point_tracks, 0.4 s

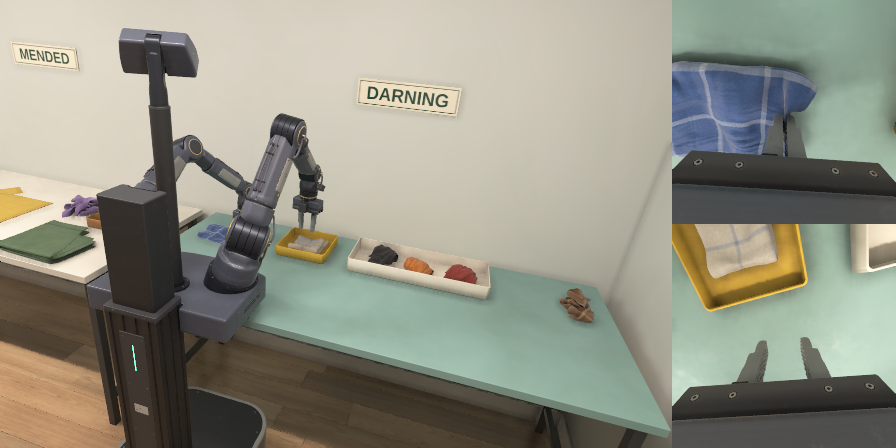R -115 13 1665, -8 91 40, 89 24 -38, 41. L -399 58 1886, -6 92 39, 90 22 -38, 2. Base. Camera 861, 8 -92 -40
0: (307.4, 197.6, 1.617)
1: (299.1, 224.4, 1.676)
2: (312.5, 228.1, 1.653)
10: (244.8, 210.9, 1.840)
11: (247.4, 236.6, 1.882)
12: (243.3, 235.4, 1.890)
base: (0.000, 0.000, 0.000)

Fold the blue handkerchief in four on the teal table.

0: (307.4, 197.6, 1.617)
1: (299.2, 224.4, 1.676)
2: (312.5, 228.1, 1.653)
10: (241.4, 204.9, 1.837)
11: (245.6, 231.0, 1.876)
12: (241.2, 230.1, 1.885)
